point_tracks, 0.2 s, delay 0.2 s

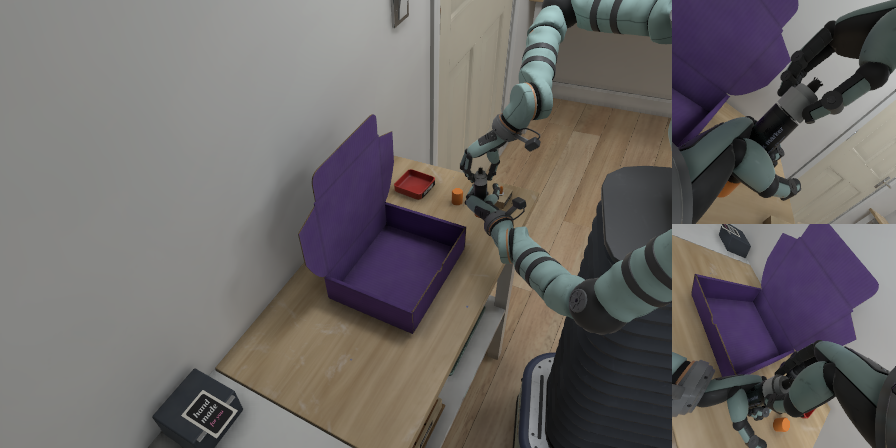R 328 -108 1185, 17 73 66, -97 2 23, 22, tips 13 21 105, 18 56 106, 3 56 105. L 359 -98 1262, 38 -69 62, 91 14 -40, 1, tips 5 -16 104, 16 -30 61, 5 -29 60. Base. Camera 1723, -12 -73 -67
0: (480.1, 130.6, 1.106)
1: (489.3, 175.1, 1.180)
2: (470.0, 176.0, 1.190)
3: (0.013, 0.021, 0.105)
4: (0.018, 0.056, 0.106)
5: (0.003, 0.056, 0.105)
10: (473.2, 216.4, 1.188)
11: (488.3, 183.0, 1.258)
12: (479.4, 182.1, 1.266)
13: (0.005, -0.016, 0.104)
14: (0.016, -0.030, 0.061)
15: (0.005, -0.029, 0.060)
base: (0.000, 0.000, 0.000)

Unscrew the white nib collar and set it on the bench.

0: (480.7, 130.6, 1.108)
1: (484.9, 172.6, 1.191)
2: (476.6, 178.1, 1.182)
3: (0.014, 0.038, 0.100)
4: (0.017, 0.044, 0.103)
5: (0.003, 0.051, 0.103)
10: (473.4, 216.0, 1.188)
11: (488.9, 182.7, 1.258)
12: (479.1, 181.7, 1.267)
13: (0.005, -0.017, 0.104)
14: (0.017, -0.032, 0.056)
15: (0.005, -0.032, 0.053)
